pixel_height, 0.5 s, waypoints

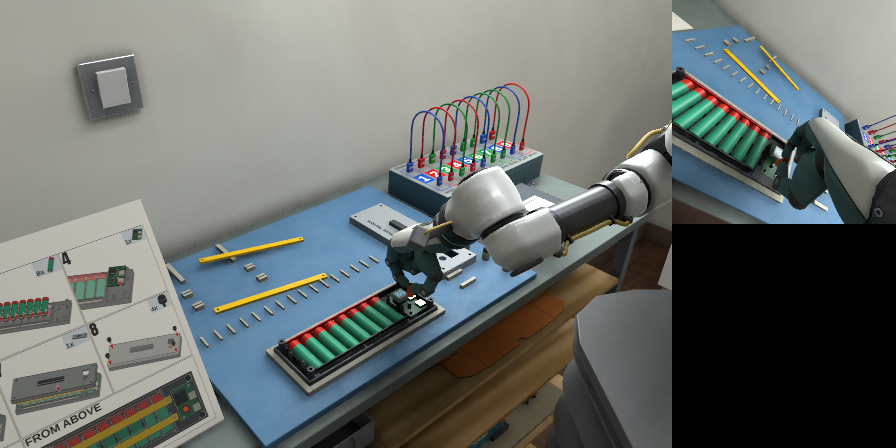R 108 540 703, -1 100 0, -62 0 78, 1, tips 18 34 107, 18 56 109, 7 44 67, -10 41 60, -21 40 54. Base. Camera 595, -1 51 86, 100 1 0

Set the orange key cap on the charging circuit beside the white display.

R410295045501500501499t500503499i500497498m500500500r500500500l500500500 B500500500
